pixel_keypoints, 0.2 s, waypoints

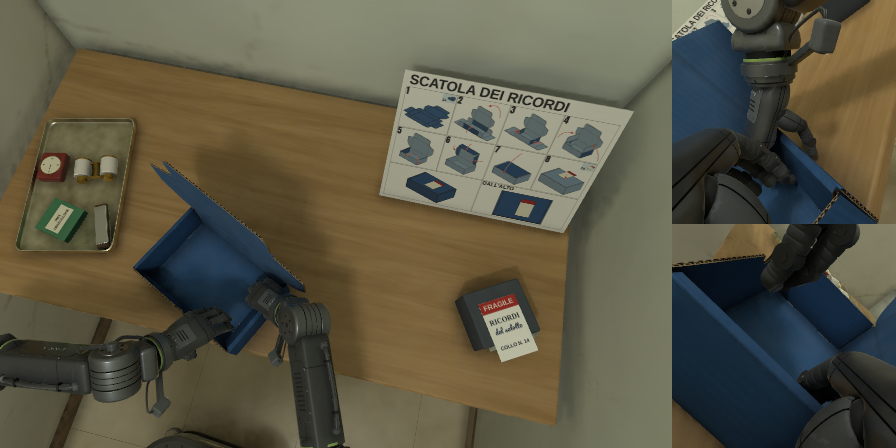R -147 174 962, -5 30 95, -80 -58 14, 32, tips 14 18 104, 18 63 105, 3 62 105, -11 61 102, -23 60 92. L -235 218 864, 6 29 96, -76 63 -14, 71, tips 13 2 104, 18 -81 105, 4 -81 105, -11 -81 102, -24 -82 89. Base. Camera 1769, -1 -33 -94

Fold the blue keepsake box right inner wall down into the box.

R421609507440636504418610508t499497499i500502499m501503500r500502500l500504500 L351666501356693501393649500t500500500i500500500m500501500r500500500l500500500 B500500500
